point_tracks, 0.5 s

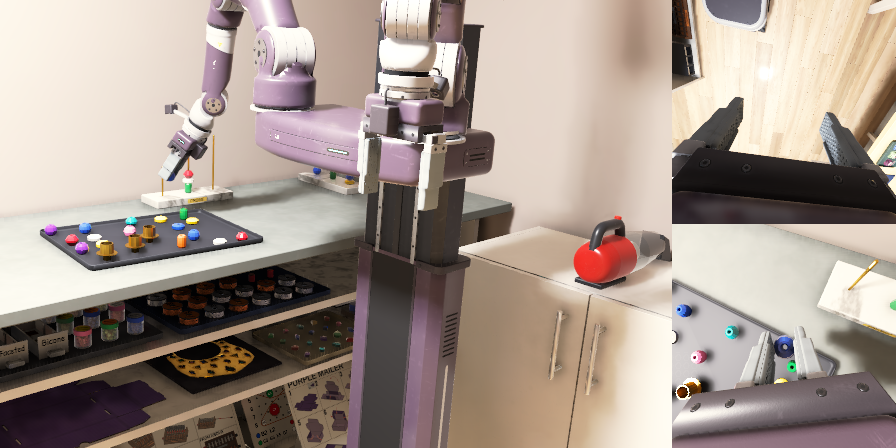R -417 -128 1952, -56 75 34, 26 -23 94, 27. L 80 -42 1023, -5 96 27, 69 23 -69, 94. Base. Camera 534, 5 -96 -26
0: (191.8, 133.7, 1.911)
1: (163.3, 173.3, 1.930)
2: (171.9, 170.1, 1.974)
10: (403.5, 98.3, 0.992)
11: (430.0, 199.8, 0.984)
12: (365.2, 182.3, 1.063)
base: (0.000, 0.000, 0.000)

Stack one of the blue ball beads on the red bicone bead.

0: (202.4, 110.4, 1.990)
1: (178.7, 147.2, 2.035)
2: (188.6, 145.6, 2.065)
base: (0.000, 0.000, 0.001)
